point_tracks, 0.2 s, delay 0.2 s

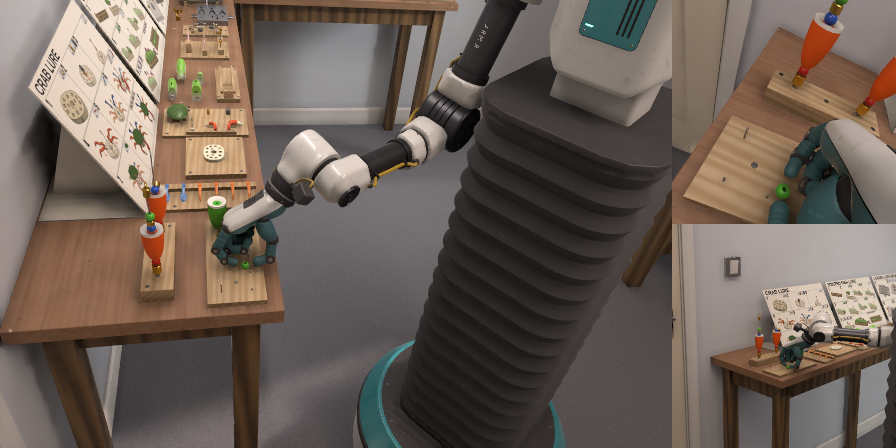R -156 74 970, -7 91 40, -99 -1 -15, 12, tips 18 28 107, 17 67 108, 6 43 74, -10 40 66, -21 39 60. Base. Camera 691, 10 -78 -62
0: (244.9, 201.3, 0.921)
1: (254.1, 265.7, 0.972)
2: (235.1, 265.8, 0.967)
3: (0.018, 0.028, 0.107)
4: (0.017, 0.067, 0.108)
5: (0.006, 0.043, 0.074)
6: (-0.010, 0.040, 0.066)
7: (-0.021, 0.039, 0.060)
base: (0.000, 0.000, 0.000)

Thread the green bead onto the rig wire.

0: (245.1, 204.9, 0.927)
1: (254.3, 268.8, 0.978)
2: (235.3, 268.9, 0.973)
3: (0.018, 0.027, 0.107)
7: (-0.022, 0.039, 0.060)
